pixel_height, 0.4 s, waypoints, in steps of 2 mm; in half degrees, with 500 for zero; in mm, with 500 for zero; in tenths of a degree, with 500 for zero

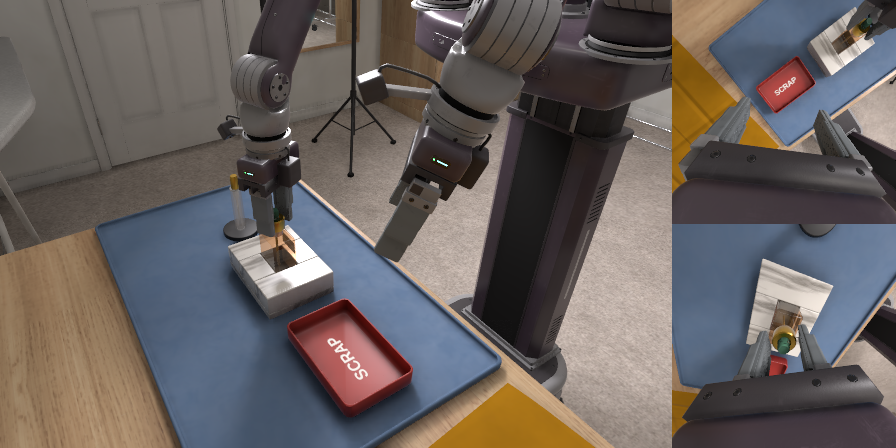R -102 442 648, 0 100 0, 48 0 88, 40. L 66 309 448, -36 93 7, 25 2 97, 90. Base. Camera 1323, -1 57 82, 100 1 0

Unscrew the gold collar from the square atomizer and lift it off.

R274219440500611500500 L397220507 B500500500
